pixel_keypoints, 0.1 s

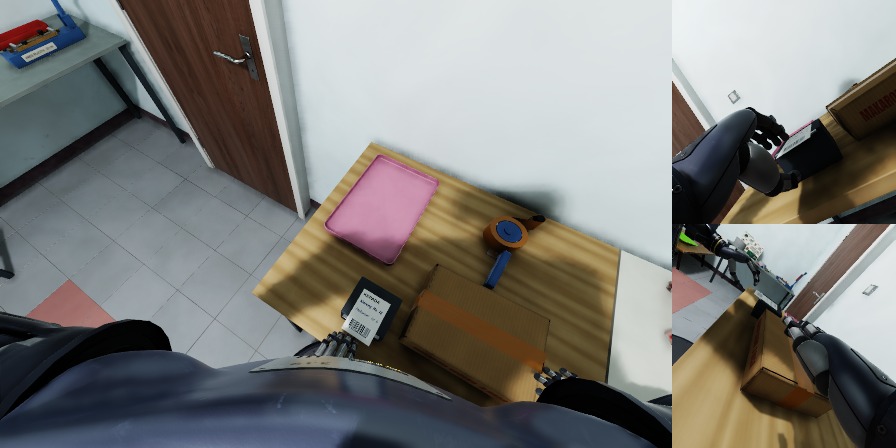R 452 382 532, -31 23 92, -70 -71 -6, 30, tips 57 104 74, 27 143 97, 4 154 102, -18 145 98, -39 119 90. L 25 295 610, 41 -24 88, -35 85 40, 45, tips 15 -17 124, 21 -77 126, 4 -77 126, -13 -78 121, -28 -80 109. Base. Head 7 60. Camera 758, 0 -50 -87

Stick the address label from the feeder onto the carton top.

R806832500730794500716772500t499500501i500500500m500500500r500502497l499503496 L491742512509694507518669513t500495500i500505500m500505500r500505500l500505500 B500500500
